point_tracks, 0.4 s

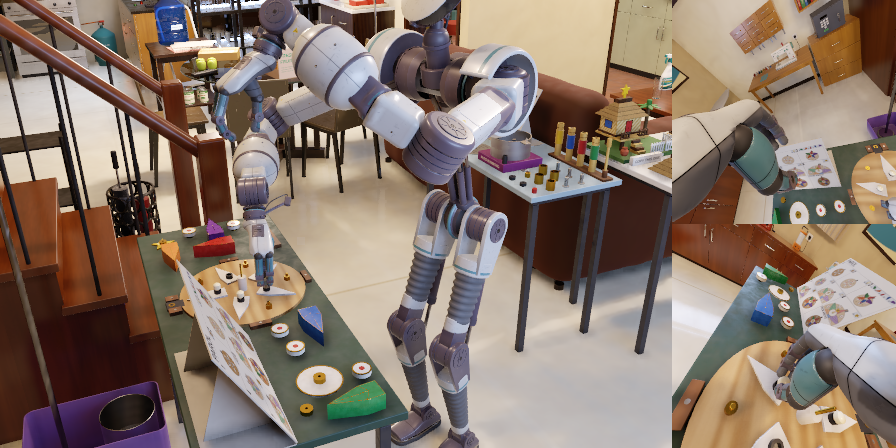R -199 154 1917, 4 90 43, 8 43 -90, 10, tips 22 42 152, 30 73 154, 6 72 154. L -212 -214 1496, 4 90 44, 77 -31 56, 50, tips 22 -23 153, 30 -93 155, 6 -93 154. Camera 1819, -3 -90 -43
0: (261.9, 239.5, 1.865)
1: (265.7, 274.1, 1.931)
2: (265.5, 279.4, 1.904)
3: (0.022, 0.042, 0.152)
4: (0.030, 0.073, 0.154)
5: (0.006, 0.072, 0.154)
10: (234.7, 73.7, 1.443)
11: (253.4, 123.7, 1.515)
12: (226.7, 130.7, 1.476)
13: (0.022, -0.023, 0.153)
14: (0.030, -0.093, 0.155)
15: (0.006, -0.093, 0.154)

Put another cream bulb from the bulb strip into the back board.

0: (262.1, 239.3, 1.864)
1: (267.4, 275.2, 1.923)
2: (263.5, 278.4, 1.908)
3: (0.022, 0.052, 0.150)
4: (0.030, 0.068, 0.152)
5: (0.006, 0.068, 0.153)
10: (234.9, 73.5, 1.443)
11: (253.6, 123.5, 1.515)
12: (226.8, 130.6, 1.476)
13: (0.022, -0.022, 0.154)
14: (0.030, -0.094, 0.155)
15: (0.006, -0.093, 0.155)
